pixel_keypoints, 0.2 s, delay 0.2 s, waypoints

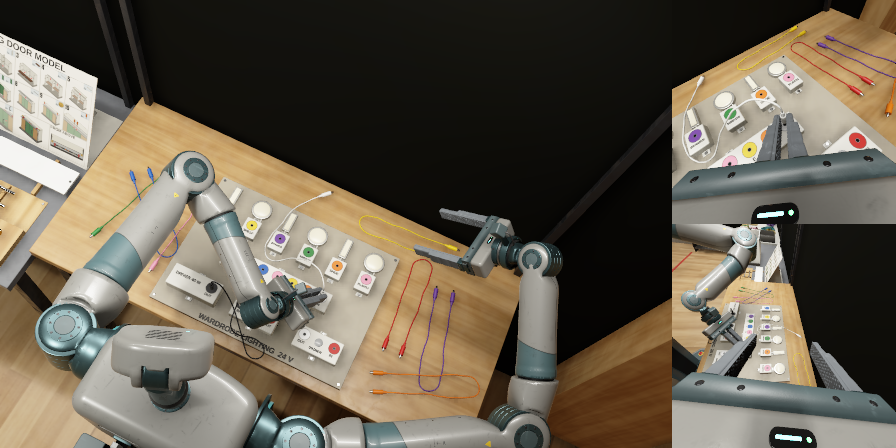R 216 18 1528, -72 -21 66, 57 -72 40, 100. L -43 183 1771, 50 -4 87, 57 76 -29, 10. Base. Camera 1751, 11 -42 -90

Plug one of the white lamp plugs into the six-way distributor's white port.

R642529500 L456618511484612511479603509 B500499500
